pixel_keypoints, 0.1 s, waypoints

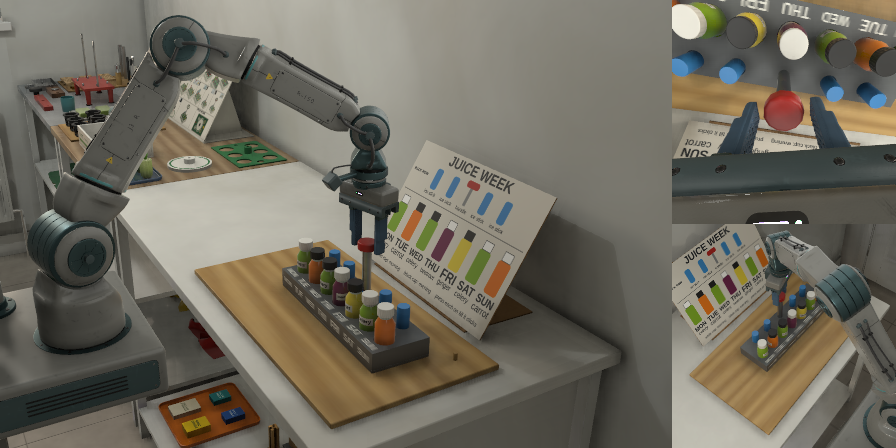R 60 36 1403, 0 92 39, -69 -28 67, 50. Base. Camera 1576, 1 -92 -38

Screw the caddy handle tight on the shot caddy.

R532438500547531508514523493
